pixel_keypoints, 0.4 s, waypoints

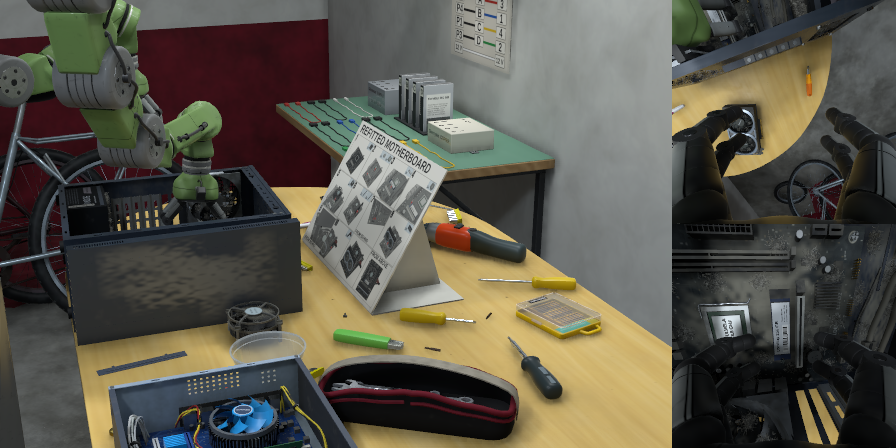R -304 35 2016, -8 96 26, -95 0 -30, 61, tips 18 -37 139, 18 40 141, -18 41 141, -18 -37 140. L -450 -191 2080, 1 94 34, -100 0 5, 93, tips 18 54 147, 18 -54 147, -18 -54 146, -18 54 147. Base. Camera 759, -2 -94 -34

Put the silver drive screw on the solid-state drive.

R355436496378518498326519493t500484507i500514506m500513506r500474507 L290288500268369500321369500t500499500i500500500m500499500r500500500 B500500500
